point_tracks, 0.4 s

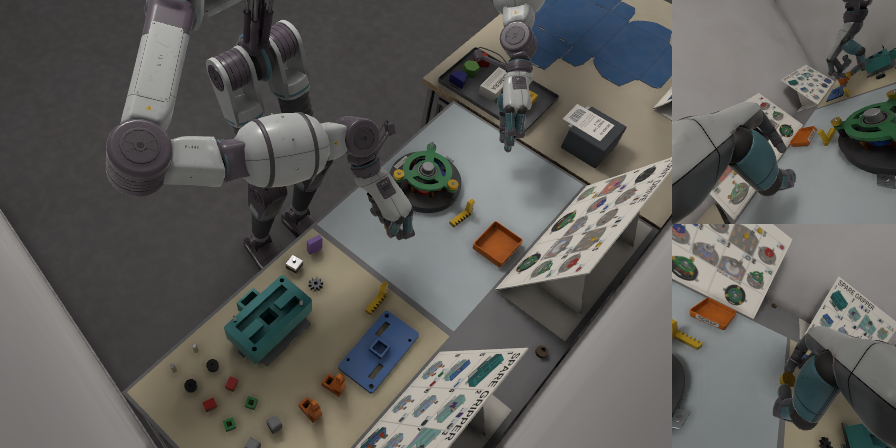R 121 9 1548, -2 57 82, 59 67 -45, 9, tips 24 38 133, 26 79 134, 9 55 79. L 431 -211 1699, -4 88 47, 0 -47 88, 18, tips 22 -31 153, 23 -85 155, 9 -54 92. Base. Camera 2249, 3 -56 -83
0: (392.4, 195.5, 1.449)
1: (383.8, 222.8, 1.554)
2: (391.7, 231.3, 1.541)
3: (0.024, 0.038, 0.133)
4: (0.026, 0.079, 0.134)
5: (0.009, 0.055, 0.079)
10: (513.4, 93.3, 1.642)
11: (503.9, 136.7, 1.716)
12: (507.2, 142.2, 1.682)
13: (0.022, -0.031, 0.153)
14: (0.023, -0.085, 0.155)
15: (0.009, -0.054, 0.092)
base: (0.000, 0.000, 0.000)

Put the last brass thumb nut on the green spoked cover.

0: (409.6, 161.1, 1.503)
1: (401.1, 190.8, 1.606)
2: (407.5, 195.5, 1.598)
3: (0.025, 0.043, 0.130)
4: (0.027, 0.073, 0.132)
10: (513.5, 93.1, 1.641)
11: (504.1, 136.5, 1.715)
12: (507.4, 142.1, 1.681)
14: (0.023, -0.086, 0.155)
15: (0.009, -0.053, 0.092)
